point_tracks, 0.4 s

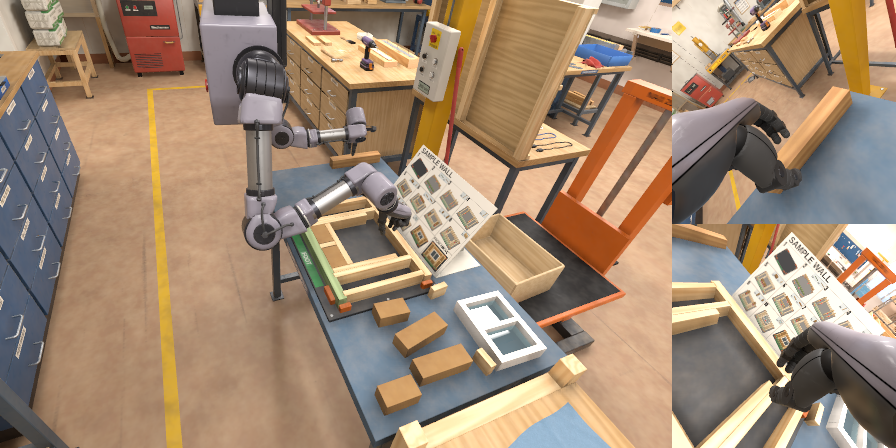R 163 14 1155, -8 77 63, 72 -40 57, 29, tips 15 25 124, 22 69 126, 5 68 125, -11 40 66, -27 38 60. L 75 -340 1685, -8 77 64, 5 64 -77, 48, tips 15 -15 124, 23 -78 125, 5 -78 125, -11 -40 66, -27 -38 59. Base. Camera 894, 8 -77 -64
0: (394.0, 196.2, 1.079)
1: (382.0, 230.6, 1.141)
2: (391.9, 224.3, 1.169)
3: (0.015, 0.025, 0.124)
4: (0.022, 0.069, 0.126)
5: (0.005, 0.068, 0.125)
6: (-0.011, 0.040, 0.066)
7: (-0.027, 0.038, 0.060)
10: (354.3, 123.8, 1.608)
11: (352.1, 152.1, 1.659)
12: (350.9, 144.9, 1.711)
13: (0.015, -0.015, 0.124)
14: (0.023, -0.078, 0.125)
15: (0.005, -0.078, 0.125)
16: (-0.011, -0.040, 0.066)
17: (-0.027, -0.038, 0.059)
base: (0.000, 0.000, 0.000)

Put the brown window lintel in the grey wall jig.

0: (393.9, 196.3, 1.079)
1: (381.9, 230.6, 1.141)
2: (391.7, 224.4, 1.169)
4: (0.022, 0.069, 0.125)
5: (0.005, 0.069, 0.125)
6: (-0.012, 0.040, 0.065)
7: (-0.027, 0.038, 0.059)
10: (354.9, 123.4, 1.613)
11: (352.9, 151.7, 1.663)
12: (351.2, 144.5, 1.715)
16: (-0.011, -0.040, 0.067)
17: (-0.027, -0.037, 0.059)
base: (0.000, 0.000, -0.001)
